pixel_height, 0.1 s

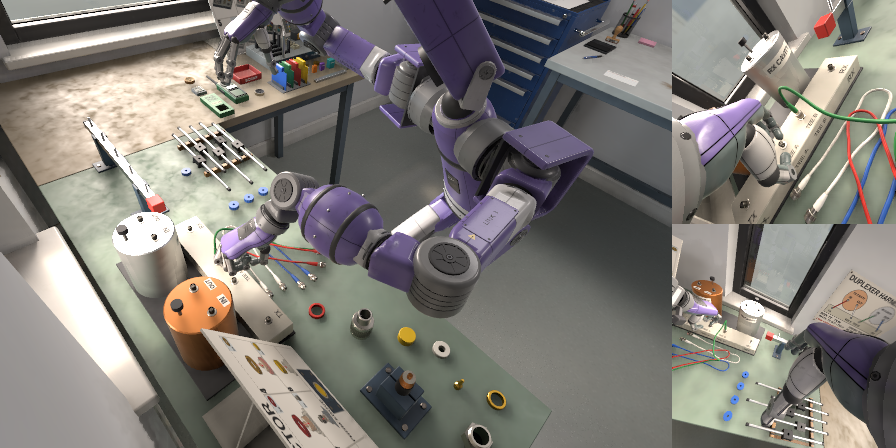R -148 406 817, 8 99 -11, -82 0 -58, 96, tips 15 -12 123, 21 106 124, 4 106 125, -13 107 122. L -122 657 471, 3 99 -10, 96 0 27, 13, tips 17 -28 106, 18 -67 107, 6 -44 74, -10 -40 66. Base. Camera 720, 8 73 68, 99 -11 0

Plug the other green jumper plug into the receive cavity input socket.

R250073315t500500500 L256267057491474495501t500501500i500500500m500500500r500500500 B500500500
